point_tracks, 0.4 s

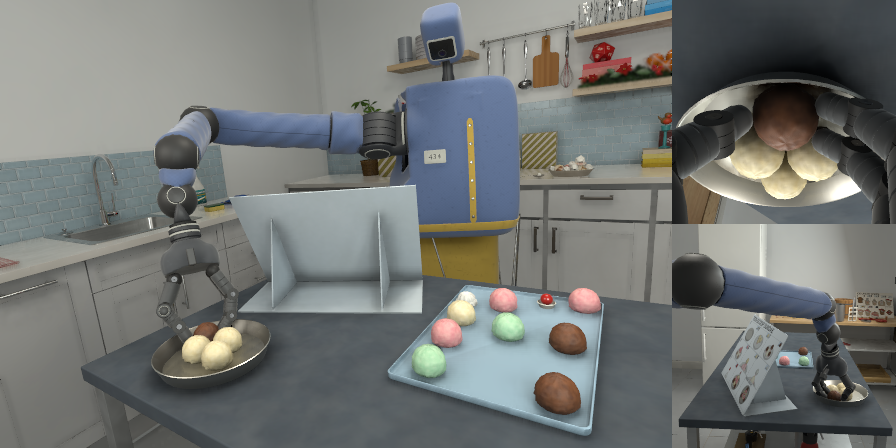R -257 203 785, 25 96 -13, 90 -18 40, 46, tips 0 -36 176, 15 33 178, -15 34 178. Camera 371, -9 -97 -20
0: (191.2, 267.1, 0.800)
1: (186.1, 331.6, 0.772)
2: (220.9, 322.0, 0.798)
3: (0.000, -0.036, 0.176)
4: (0.015, 0.033, 0.178)
5: (-0.015, 0.034, 0.178)

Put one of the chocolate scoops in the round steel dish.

0: (192.8, 262.3, 0.797)
1: (186.5, 327.2, 0.767)
2: (223.3, 317.2, 0.795)
4: (0.015, 0.038, 0.179)
